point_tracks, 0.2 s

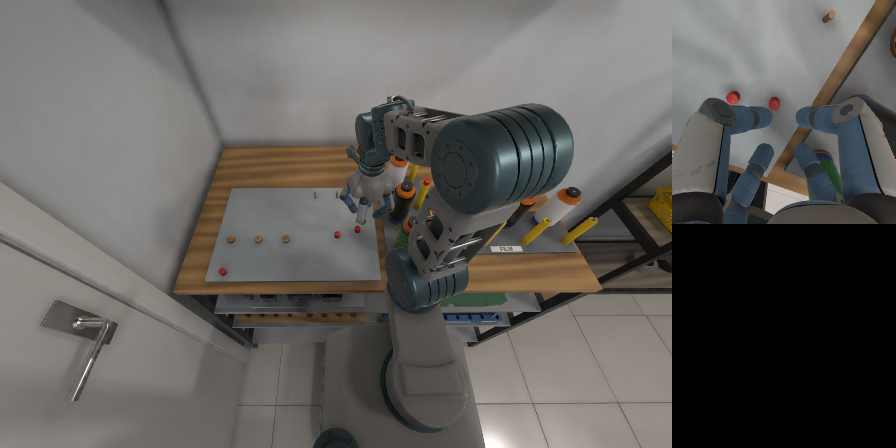R 81 -36 735, 0 58 82, 95 25 -18, 41, tips 0 -30 157, 30 0 157, 0 30 158, -30 0 157. Base. Head 2 55. Camera 686, 0 -57 -82
0: (368.7, 179.3, 0.637)
1: (353.7, 207.4, 0.741)
2: (375.2, 212.8, 0.729)
3: (0.000, -0.030, 0.157)
4: (0.030, 0.000, 0.157)
5: (0.000, 0.030, 0.158)
6: (-0.030, 0.000, 0.157)
base: (0.000, 0.000, 0.000)
head: (0.033, 0.960)

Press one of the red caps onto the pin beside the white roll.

0: (362.3, 187.0, 0.657)
1: (348.4, 213.6, 0.760)
2: (369.5, 218.2, 0.751)
